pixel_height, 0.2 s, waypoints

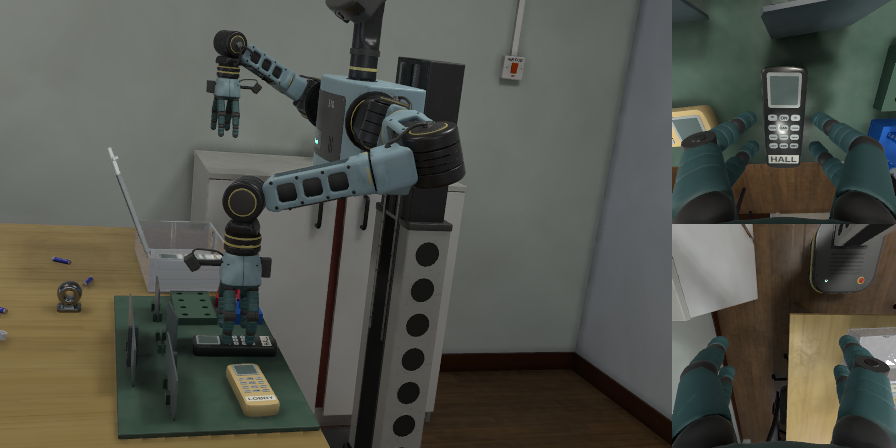R -270 253 2065, 0 100 0, 29 0 -96, 112, tips 19 -66 131, 19 66 131, -19 66 131, -19 -66 131. L -116 477 1218, 0 100 0, -22 0 97, 57, tips 19 37 131, 19 -37 131, -19 -37 131, -19 37 131. Base. Camera 525, 2 23 97, 99 -10 0

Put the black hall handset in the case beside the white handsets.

R223128272500500500500t500500500i500500500m500500500r500500500 L233340026500500500501t500500500i500500500m500500500r500500500 B500500500
